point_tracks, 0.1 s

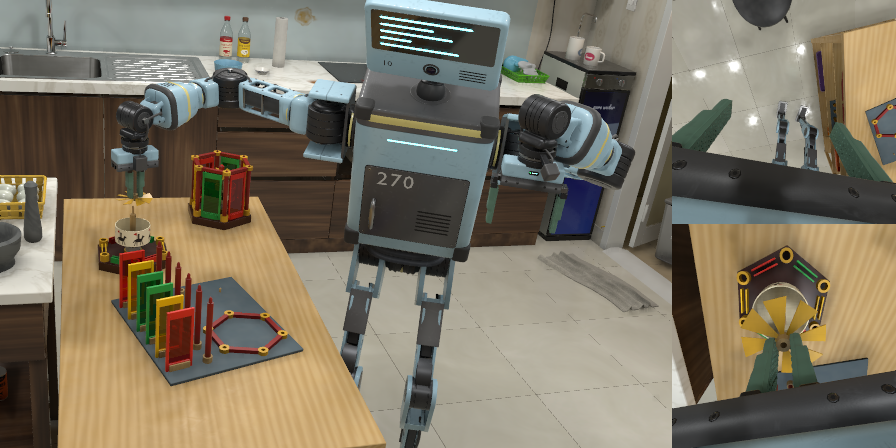R -531 -83 2072, -10 91 41, 81 -16 56, 15. L 356 -6 1508, -11 91 41, -98 -16 9, 110. Base. Camera 1025, 11 -91 -41
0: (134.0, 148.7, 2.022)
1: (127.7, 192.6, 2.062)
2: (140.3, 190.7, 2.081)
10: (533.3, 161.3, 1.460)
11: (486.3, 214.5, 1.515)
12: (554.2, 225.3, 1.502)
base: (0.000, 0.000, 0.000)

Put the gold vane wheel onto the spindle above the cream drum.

0: (132.8, 151.6, 2.028)
1: (127.6, 195.1, 2.069)
2: (137.7, 193.6, 2.085)
10: (533.4, 160.8, 1.460)
11: (486.4, 214.1, 1.514)
12: (554.3, 224.9, 1.502)
